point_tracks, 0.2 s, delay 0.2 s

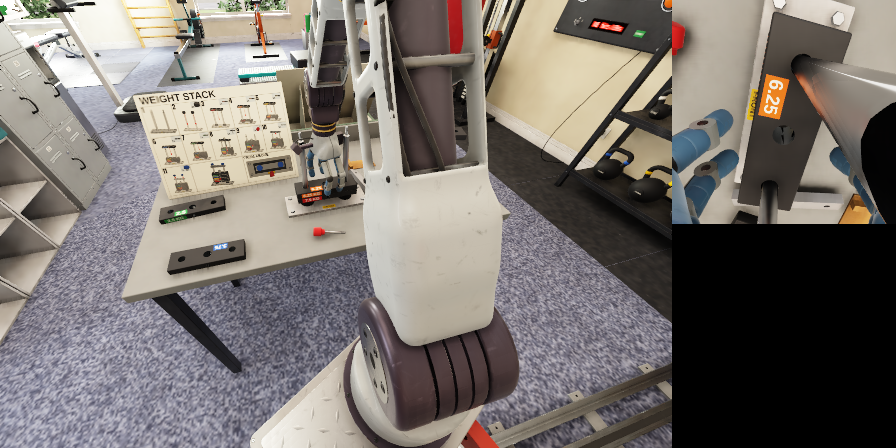R -32 -130 740, -1 68 73, -50 -64 58, 79, tips 19 -47 146, 18 48 147, -18 47 147, -18 -48 146. Base. Head -41 46. Camera 1328, 0 -69 -72
0: (323.4, 141.1, 0.653)
1: (332.7, 188.1, 0.711)
2: (316.5, 170.1, 0.769)
3: (0.019, -0.047, 0.146)
4: (0.018, 0.048, 0.147)
5: (-0.018, 0.047, 0.147)
6: (-0.018, -0.048, 0.146)
base: (0.000, 0.000, 0.000)
head: (-0.707, 0.804)

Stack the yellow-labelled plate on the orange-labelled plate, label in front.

0: (322.1, 105.3, 0.589)
1: (332.4, 160.2, 0.647)
2: (314.8, 142.9, 0.705)
